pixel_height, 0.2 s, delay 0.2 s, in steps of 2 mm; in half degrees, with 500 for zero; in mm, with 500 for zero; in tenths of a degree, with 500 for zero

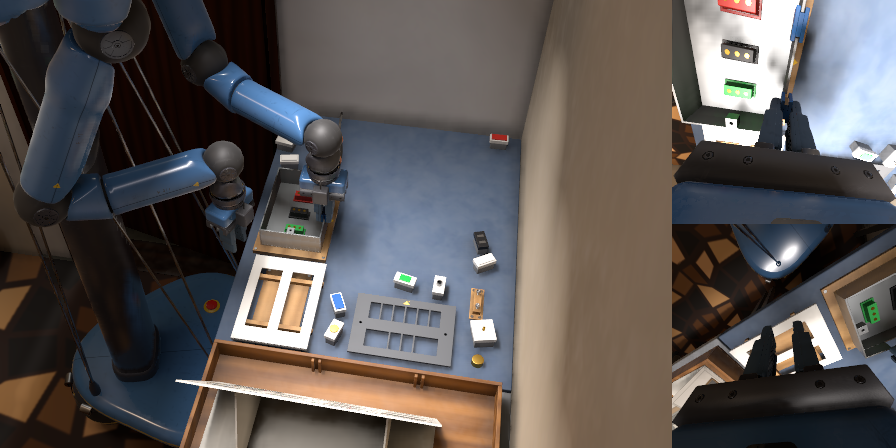R -207 1265 1067, 0 100 0, 51 0 86, 24. L -25 1311 1179, 0 100 0, 98 0 -18, 11. Base. Camera 2214, 0 75 66, 100 0 0

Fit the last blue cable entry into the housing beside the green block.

L323216447500500500489 B500500500
